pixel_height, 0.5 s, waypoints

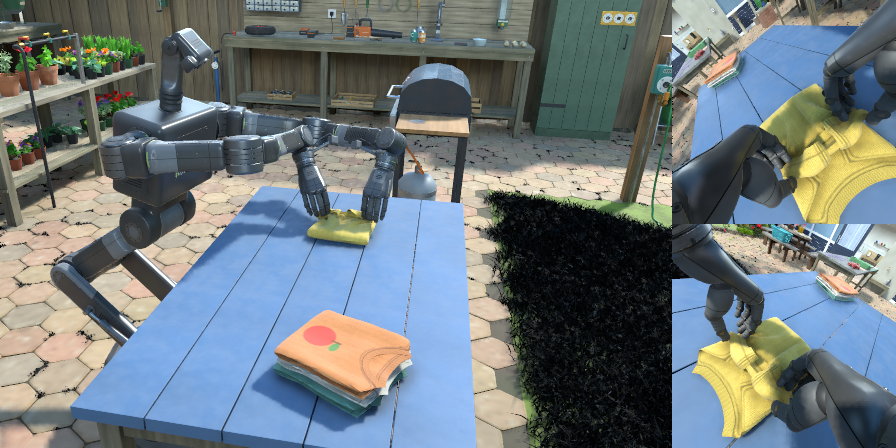R -21 665 1565, 23 96 13, 22 8 -97, 21, tips 15 30 124, 21 65 126, 4 67 125, -13 66 122, -29 68 110. L 113 665 1532, -5 99 13, 34 -11 93, 20, tips 15 -29 124, 21 -65 125, 4 -63 125, -13 -69 123, -29 -69 110. Base. Camera 708, 1 42 91, 100 -2 0

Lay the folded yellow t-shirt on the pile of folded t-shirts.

R323207046508500498516t500491500i500507499m500505500r501507499l502507499 L368212045508500498516t500508500i500492500m500491500r501496499l501494499 B500500500
